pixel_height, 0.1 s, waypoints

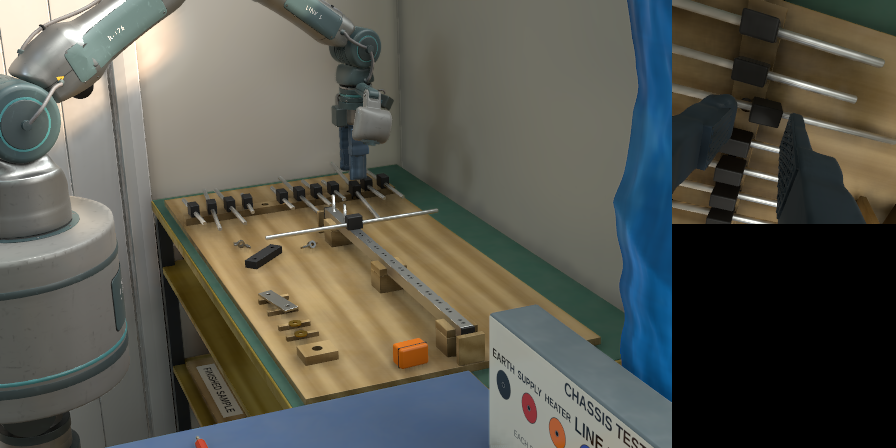R 12 632 2096, -2 100 1, 32 2 -95, 37. Base. Camera 707, -2 33 94, 100 5 0

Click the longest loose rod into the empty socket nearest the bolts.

R356175069500502500500 B501500500
